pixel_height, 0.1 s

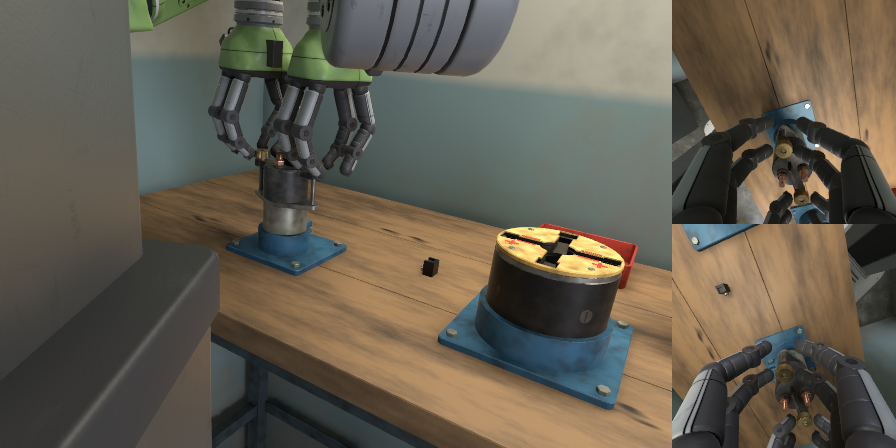R -5 138 603, -1 100 0, -80 0 -61, 24, tips 18 -20 147, 18 20 147, -18 20 147, -18 -20 146. L -97 139 679, 0 100 0, 80 0 61, 24, tips 18 20 146, 18 -19 146, -18 -20 146, -18 20 146. Camera 274, 2 34 94, 100 -7 0

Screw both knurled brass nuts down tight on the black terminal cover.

R327160136500447500501t500500500i500501500m500500500r500499500 L250145135500447500501t500500500i500499500m500500500r500500500
